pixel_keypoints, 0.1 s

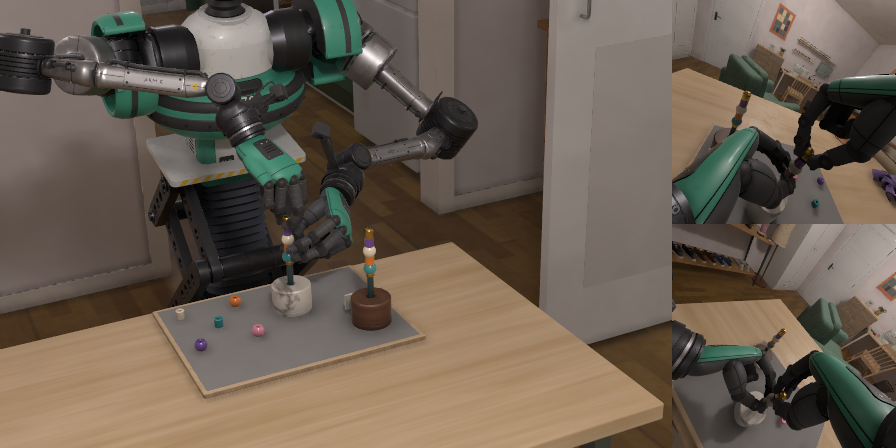R -79 -9 1769, 5 91 42, 73 25 -63, 4, tips 15 36 124, 24 55 125, 6 56 125, -9 40 59, -21 40 54. L -69 40 1791, -74 62 -27, -55 -33 77, 9, tips 15 -33 124, 23 -56 125, 7 -58 125, -10 -43 56, -22 -42 51. Base. Camera 884, -4 -91 -41

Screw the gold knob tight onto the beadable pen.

R445385500448487500452494499t502513496i498493497m500495498r500500500l500500499 L511467500453533498460539502t500491497i499505498m499505498r499500500l501501500 B500500500
